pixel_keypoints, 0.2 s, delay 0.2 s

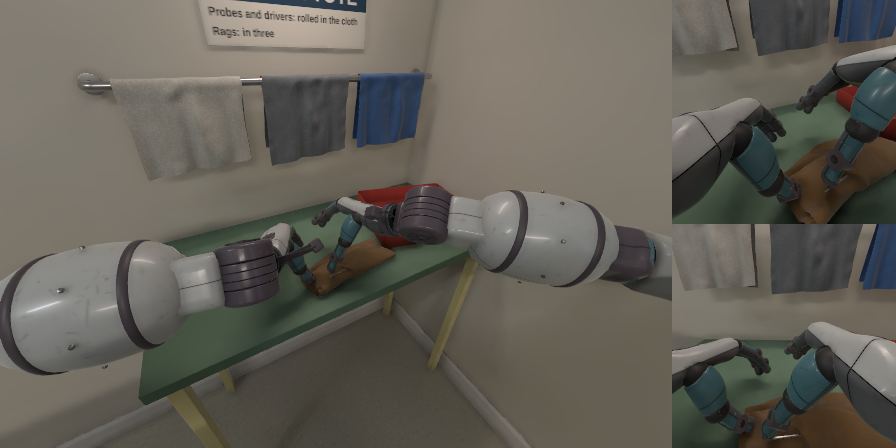R -25 41 600, -61 64 46, -26 -71 65, 119, tips 22 -14 152, 30 128 154, 5 130 155. L -81 87 602, 33 50 80, 41 68 -60, 85, tips 22 -5 153, 30 -110 154, 6 -111 154. Base. Head -17 33. Camera 438, 0 -84 -54

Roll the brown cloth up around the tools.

R517479487492565487480498489t500500500i500501500m500500499 L440518501473580497458527504t501501500i500500500m500500500 B500500500
